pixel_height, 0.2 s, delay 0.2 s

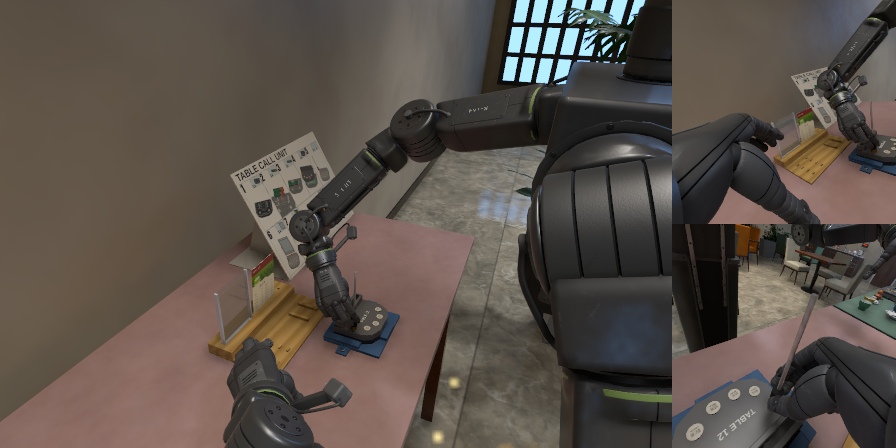R 36 565 665, 44 90 1, 2 0 -100, 9, tips 12 29 105, 20 50 106, 6 50 106, -8 34 55, -18 33 50. L -70 448 408, 22 78 58, 59 36 -72, 81, tips 13 10 103, 18 -89 104, 3 -89 105, -11 -90 102, -24 -88 86. Base. Camera 630, 0 47 88, 100 0 0

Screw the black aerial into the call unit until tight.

R352315065500500500491t502517494i498491496m499492495r500500498l501500498 L282373181
